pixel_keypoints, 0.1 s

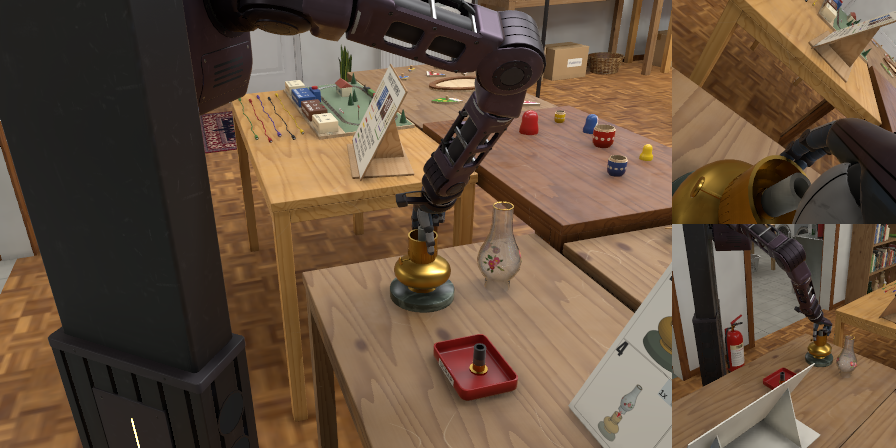R 173 31 1185, 5 90 44, -11 -43 90, 68, tips 9 -1 104, 20 80 105, 6 80 106, -9 35 49, -19 35 45. Base. Camera 684, -5 -90 -44

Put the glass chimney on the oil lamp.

R587438500591537502581509498t503501500i500498500m499498500r500500504l500499502 B500500500
